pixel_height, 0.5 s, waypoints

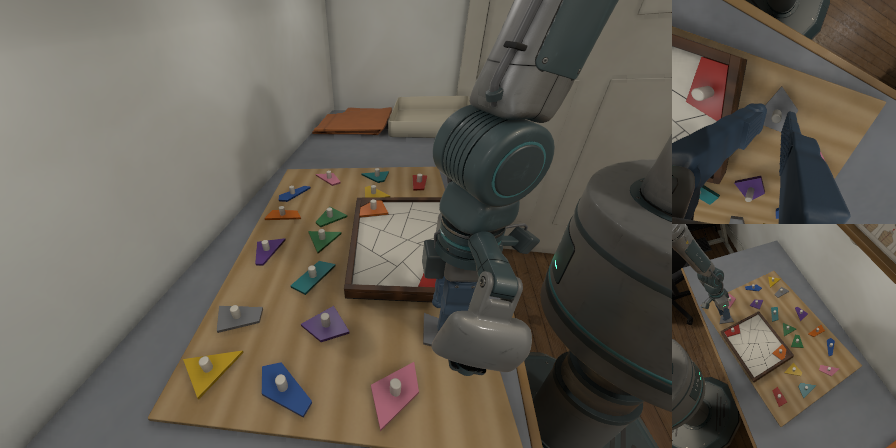R 127 374 265, -1 100 0, -11 0 -99, 23. Base. Camera 428, -5 59 81, 100 8 0

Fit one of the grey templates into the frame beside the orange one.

R446330028 B500500500
